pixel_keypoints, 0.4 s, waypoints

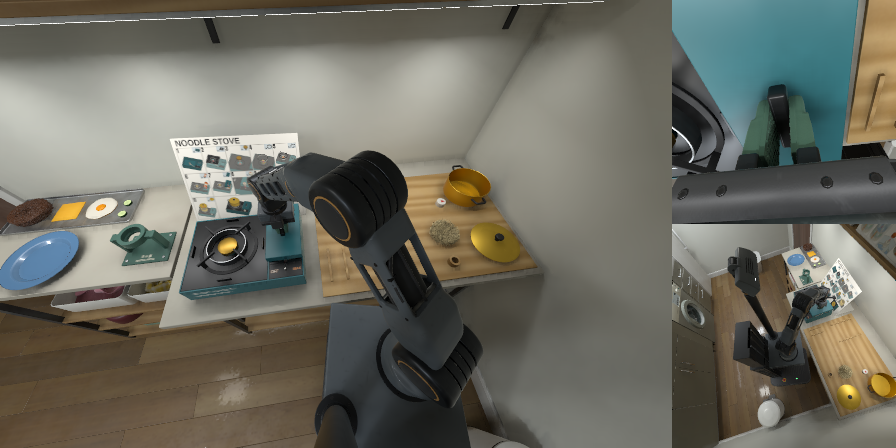R -170 8 709, 0 57 82, 99 -12 8, 13. Base. Camera 715, 0 -57 -82

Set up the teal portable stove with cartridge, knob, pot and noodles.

R438469511443505510449503509 B500500500
